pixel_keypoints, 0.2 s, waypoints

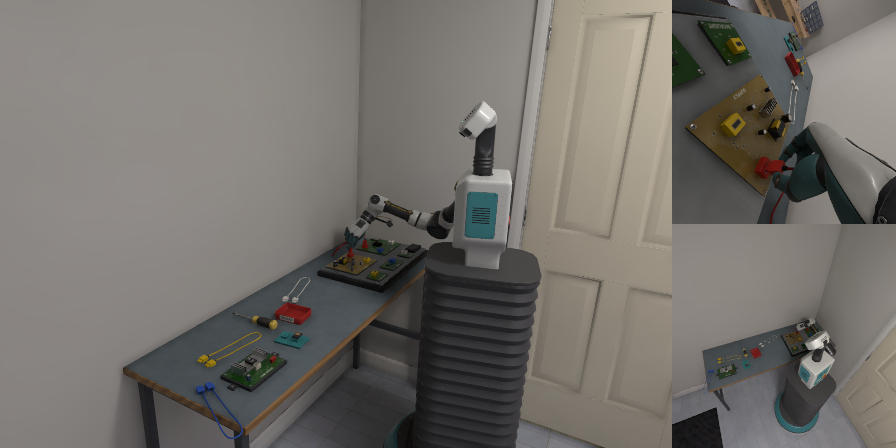R 68 107 2248, -39 81 44, -50 22 -84, 6, tips 14 33 124, 15 62 125, 7 45 63, -10 43 56, -22 42 51. Base. Camera 888, 1 -95 -31

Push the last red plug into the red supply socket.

R521500503515534497513534502t503516495i503482494m500500500r500500500l500500501 B500500500
